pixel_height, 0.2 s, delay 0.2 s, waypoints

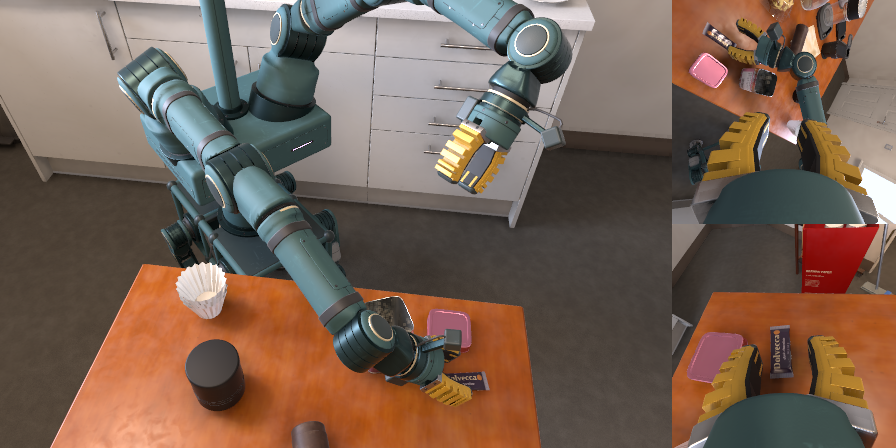R 191 774 401, 77 63 8, 10 0 -100, 50. L 178 494 558, -49 74 -46, -71 -64 -29, 33. Camera 831, 0 73 69, 100 0 0

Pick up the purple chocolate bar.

R449380029501497493499 L460176337500500500499
